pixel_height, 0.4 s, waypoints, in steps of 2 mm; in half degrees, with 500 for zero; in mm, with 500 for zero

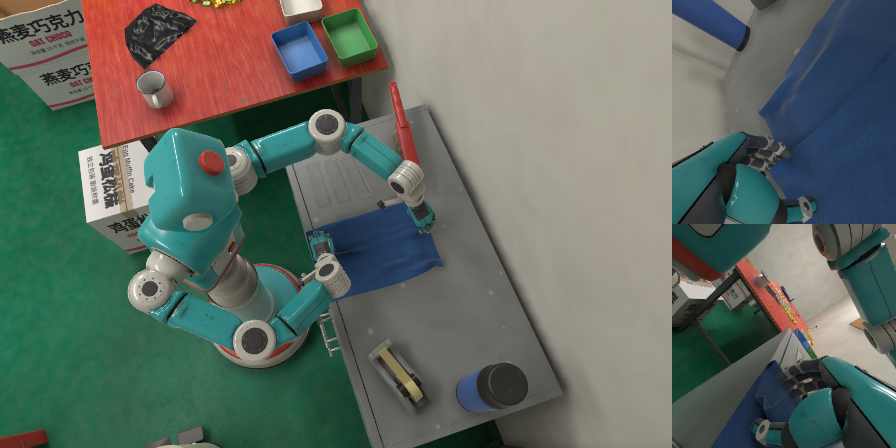R -95 1088 394, -8 96 28, -29 -29 91, 36, tips 10 8 82, 14 54 83, 3 54 82, -8 52 80, -19 55 72. L 146 1083 461, 3 97 24, -53 -19 83, 36, tips 10 -7 82, 14 -53 83, 3 -54 83, -9 -54 81, -19 -54 73. Camera 1908, -4 92 39, 100 5 0

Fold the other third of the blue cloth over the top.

R317249411488500497501t500500500i500501500m500500500r500502500l500500500 L416221413489499500499t500500500i500500500m500500500r500499500l500499500
